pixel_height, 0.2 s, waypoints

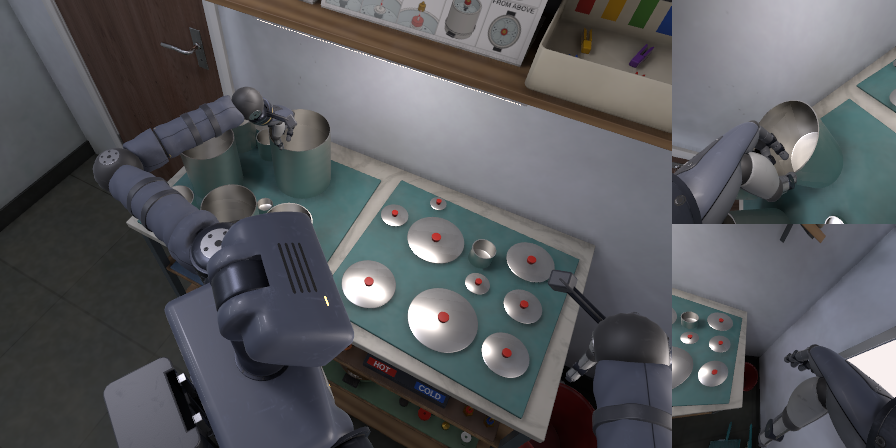R 403 676 259, 0 100 0, 86 0 51, 96, tips 15 -12 123, 21 106 124, 4 106 125, -13 107 122, -28 104 102. L -132 881 930, 0 100 0, -47 0 -88, 10, tips 15 -29 124, 15 -64 125, 6 -43 74, -9 -40 66, -21 -39 59. Base. Camera 1113, 1 80 59, 100 -1 0

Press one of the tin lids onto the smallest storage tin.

R600354437 L292135252500503500503t500502500i500497500m500500500r500500500l500500500 B500500500
